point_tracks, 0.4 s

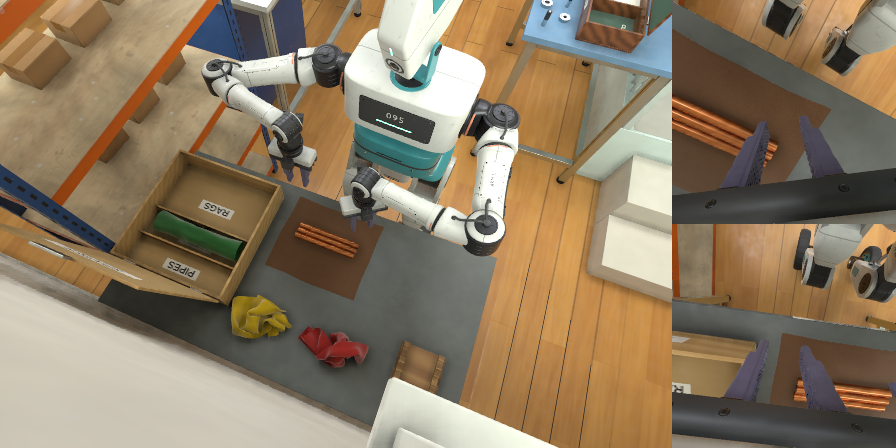R -118 -139 1235, 2 40 91, 92 34 -17, 42. L 79 2 1225, 2 41 91, 98 -20 8, 42. Base. Camera 1983, -2 -41 -91
0: (292.6, 157.0, 1.125)
1: (288.2, 175.2, 1.240)
2: (306.2, 181.7, 1.229)
10: (362.5, 206.2, 1.116)
11: (370.3, 221.7, 1.228)
12: (350.9, 225.8, 1.223)
base: (0.000, 0.000, 0.000)

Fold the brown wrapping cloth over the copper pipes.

0: (298.1, 166.6, 1.153)
1: (293.3, 183.5, 1.268)
2: (311.0, 189.9, 1.257)
10: (368.4, 205.3, 1.133)
11: (376.2, 223.0, 1.241)
12: (356.4, 222.1, 1.244)
